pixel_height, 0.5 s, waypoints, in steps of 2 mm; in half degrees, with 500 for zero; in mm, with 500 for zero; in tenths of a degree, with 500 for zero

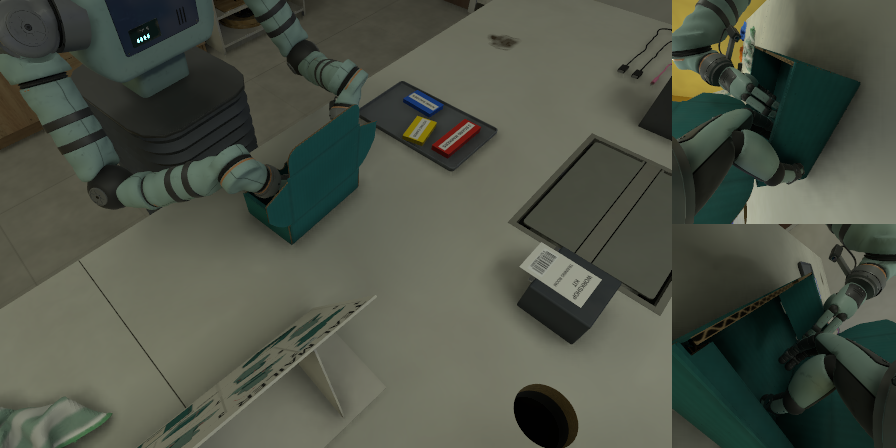R -96 704 587, 27 94 -22, 67 -2 74, 46, tips 12 10 104, 18 69 105, 4 68 105. L -3 687 677, 33 88 -34, 67 3 74, 31, tips 13 -19 104, 17 -63 105, 3 -63 105. Base. Camera 1470, -2 79 61, 100 3 0

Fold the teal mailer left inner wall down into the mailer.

R301211379498500502504t500500500i505507500m500500500 L344173389500500500474t501485497i500512498m500507499 B500500500
